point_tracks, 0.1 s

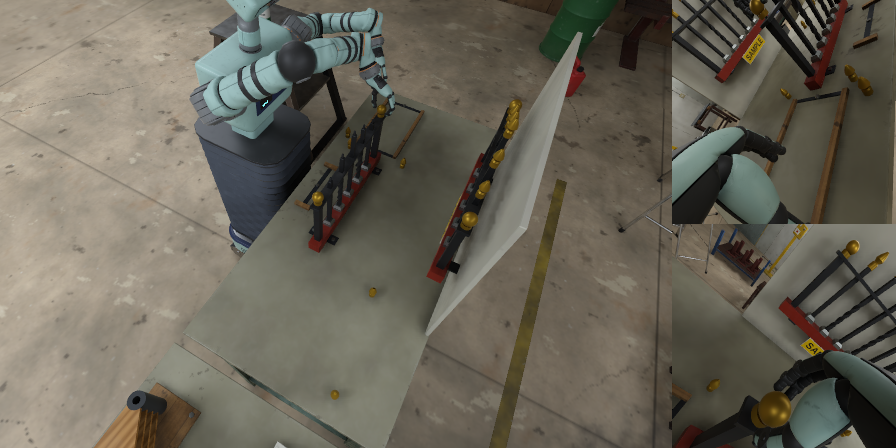R 149 -380 1157, -2 55 84, 76 55 -34, 40, tips 13 14 105, 21 66 106, 5 66 105. L 163 -598 1437, -4 55 84, -45 -76 47, 81, tips 13 10 103, 20 -88 105, 5 -89 105. Base. Camera 1015, 4 -54 -84
0: (385.4, 74.7, 1.056)
1: (373.2, 103.6, 1.167)
2: (387.7, 111.5, 1.147)
3: (0.013, 0.014, 0.105)
4: (0.021, 0.066, 0.106)
5: (0.005, 0.066, 0.105)
10: (379.0, 48.5, 1.337)
11: (368.7, 69.9, 1.461)
12: (381.1, 83.7, 1.414)
13: (0.013, 0.010, 0.103)
14: (0.020, -0.088, 0.105)
15: (0.005, -0.089, 0.105)
base: (0.000, 0.000, 0.000)

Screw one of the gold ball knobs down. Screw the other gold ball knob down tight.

0: (385.5, 74.9, 1.056)
1: (372.9, 103.5, 1.167)
2: (388.1, 111.8, 1.146)
3: (0.012, 0.012, 0.105)
5: (0.005, 0.067, 0.105)
10: (379.1, 48.5, 1.337)
11: (368.8, 69.9, 1.461)
12: (381.1, 83.7, 1.413)
14: (0.020, -0.089, 0.104)
15: (0.005, -0.090, 0.105)
